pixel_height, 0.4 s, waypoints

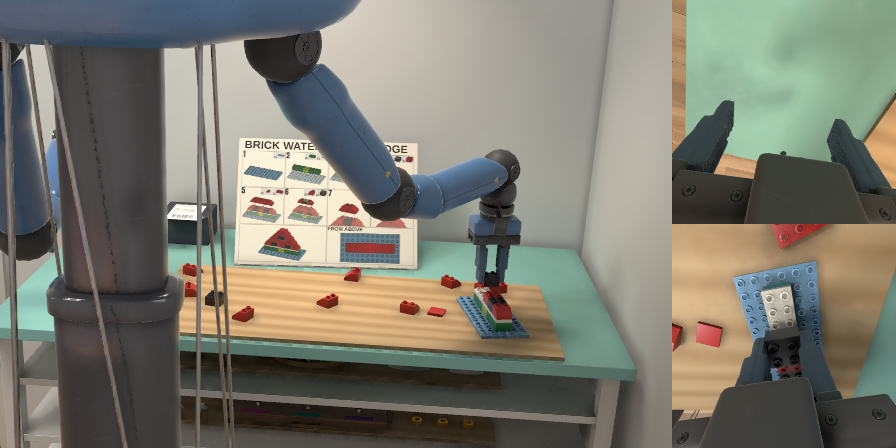R 339 677 1774, 0 100 0, 99 0 13, 30. L -498 654 1797, 0 100 0, 100 0 4, 94. Base. Camera 767, 1 31 95, 100 -4 0

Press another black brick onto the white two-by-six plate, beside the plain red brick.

R489278082500501500470 B500500500
